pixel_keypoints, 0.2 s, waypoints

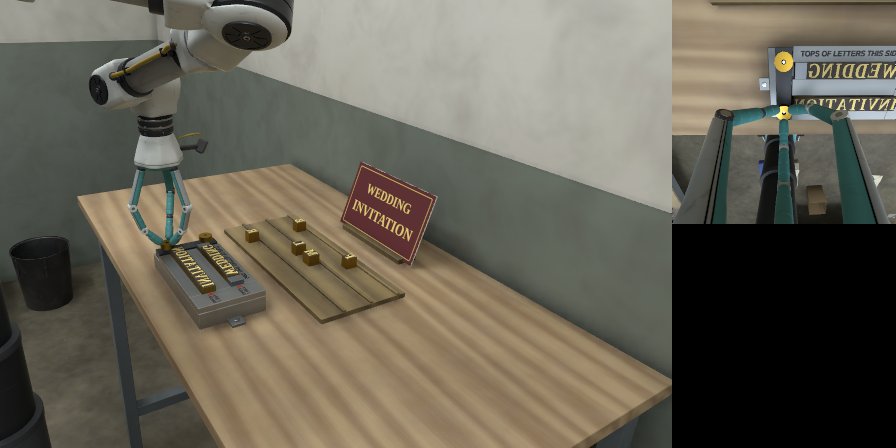R -322 25 1064, -3 92 40, 4 40 -92, 15, tips 0 -14 200, 12 7 199, -13 7 199. Base. Camera 529, 3 -92 -40

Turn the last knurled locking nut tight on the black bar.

R325435503337519499327528506t500500500i500500500m500499500 B500500500
